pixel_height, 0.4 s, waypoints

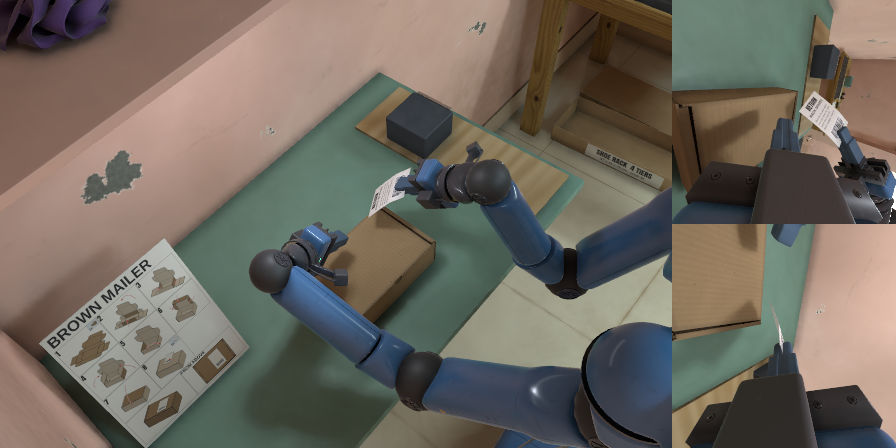R 34 997 793, -61 61 50, -63 -76 16, 0. L -100 1051 712, 46 59 66, 47 -80 38, 0. Base. Camera 1195, -8 81 58, 99 10 0

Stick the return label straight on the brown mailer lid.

R377228183501558501501 L337238144 B500500500
